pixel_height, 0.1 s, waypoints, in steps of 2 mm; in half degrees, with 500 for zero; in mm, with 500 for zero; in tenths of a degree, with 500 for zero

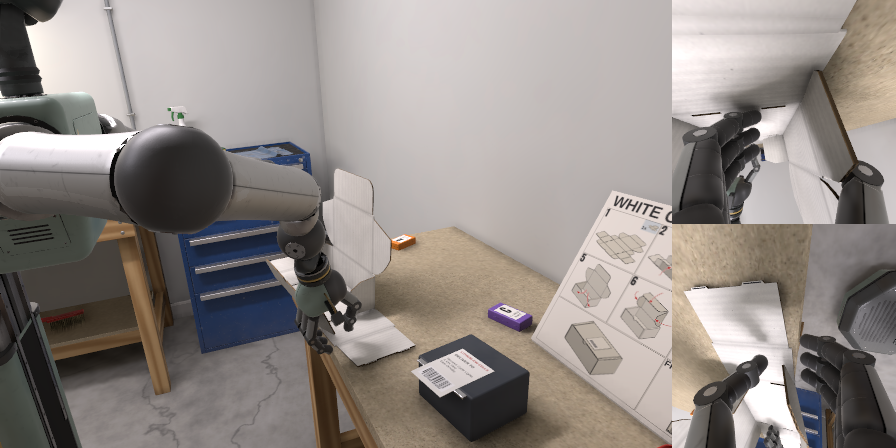R -38 472 750, 16 95 29, -89 26 -38, 37, tips 0 -28 145, 23 26 146, 0 26 147, -23 27 146. L -62 466 1053, 48 64 -60, 86 -21 46, 55, tips 0 37 145, 23 -34 145, 0 -36 147, -23 -36 147. Base. Camera 1367, -2 33 95, 100 7 0

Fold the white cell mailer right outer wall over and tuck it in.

R342323450501501501499t500500500i500500500m500500500r500500500 L322271439501501500497t500497499i500467499m500500500r500500500 B500500500
